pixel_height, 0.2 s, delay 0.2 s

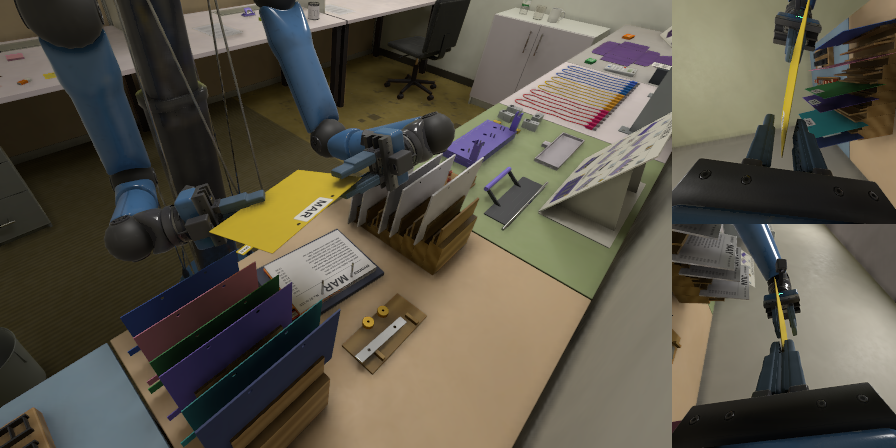R -110 388 463, 95 -24 21, -28 -94 20, 4. L 31 347 471, -77 9 -63, 27 94 -21, 26. Base. Camera 656, 3 68 73, 100 -5 0

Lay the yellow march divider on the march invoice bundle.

R257200266500500500496 L369169320500500500500 B500500500
